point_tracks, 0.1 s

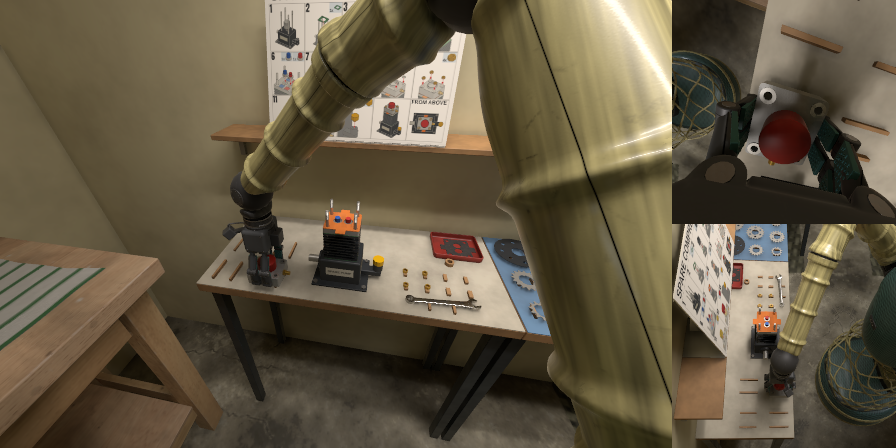R -177 118 666, -1 82 57, 17 -56 81, 72. Camera 509, 0 -82 -57
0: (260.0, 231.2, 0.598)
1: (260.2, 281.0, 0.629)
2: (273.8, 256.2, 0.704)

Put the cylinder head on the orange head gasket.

0: (259.7, 229.8, 0.596)
1: (260.8, 278.4, 0.631)
2: (273.0, 256.3, 0.697)
